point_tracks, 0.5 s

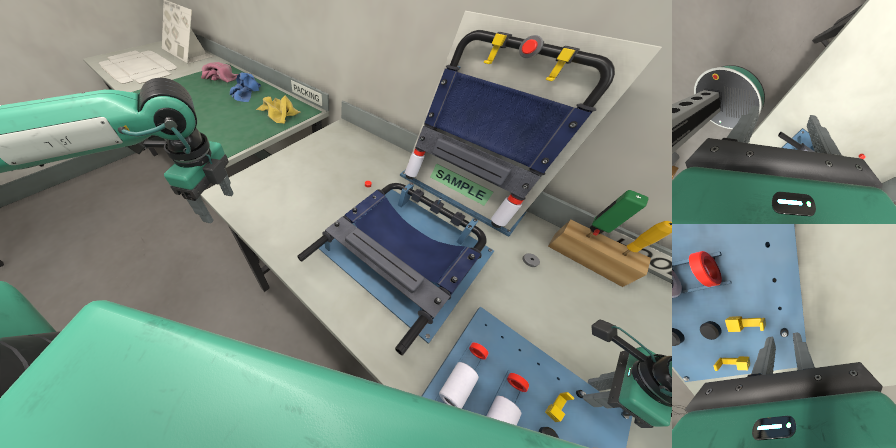R 506 327 495, 0 63 77, 70 -55 45, 27. L -257 -44 553, 0 63 78, 27 -75 61, 72. Base. Head 15 51. Camera 1451, 0 -63 -78
0: (655.1, 381.9, 0.403)
1: (592.1, 401.6, 0.485)
2: (597.8, 381.2, 0.506)
10: (192.6, 156.4, 0.460)
11: (227.5, 188.4, 0.581)
12: (204.0, 218.1, 0.525)
base: (0.000, 0.000, 0.000)
head: (0.262, 0.885)

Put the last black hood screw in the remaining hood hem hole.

0: (646.7, 382.8, 0.413)
1: (586.9, 402.1, 0.495)
2: (592.8, 382.1, 0.516)
10: (192.4, 156.4, 0.459)
11: (227.4, 188.5, 0.581)
12: (204.0, 218.1, 0.525)
